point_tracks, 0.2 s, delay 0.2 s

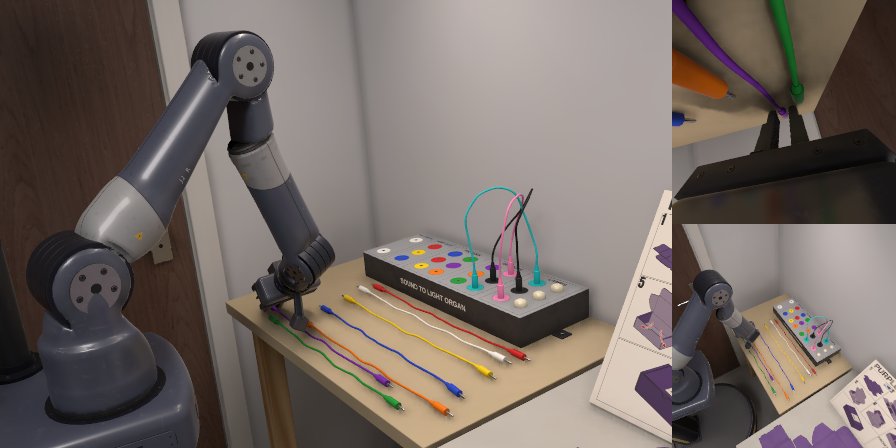R -122 151 1365, -35 43 84, -84 25 -47, 17. Base. Camera 554, -11 -95 -30
0: (289.5, 279.5, 1.264)
1: (279.6, 299.2, 1.373)
2: (262.7, 304.9, 1.356)
base: (0.000, 0.000, 0.000)

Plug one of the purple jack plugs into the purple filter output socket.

0: (289.7, 280.3, 1.265)
1: (276.0, 301.2, 1.370)
2: (266.8, 304.4, 1.360)
